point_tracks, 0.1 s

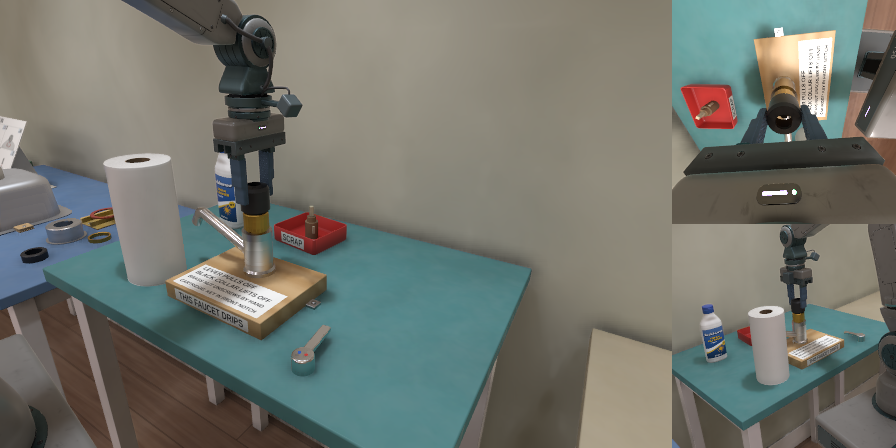R -133 -52 671, -1 92 38, -55 31 -77, 47. Camera 385, 1 -92 -38
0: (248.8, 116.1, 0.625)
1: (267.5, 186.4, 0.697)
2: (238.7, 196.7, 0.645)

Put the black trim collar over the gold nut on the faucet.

0: (249.7, 130.1, 0.633)
1: (267.1, 198.4, 0.703)
2: (241.0, 208.7, 0.655)
